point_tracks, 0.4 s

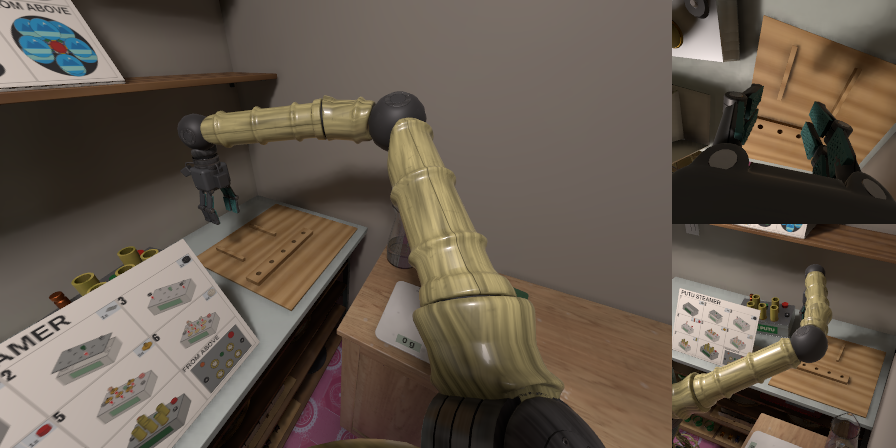R -344 -36 738, 0 83 56, 47 -49 73, 62. Base. Camera 574, 0 -83 -56
0: (209.9, 173.6, 0.671)
1: (209.6, 217.5, 0.708)
2: (231.8, 205.1, 0.768)
base: (0.000, 0.000, 0.000)

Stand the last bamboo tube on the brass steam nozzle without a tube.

done
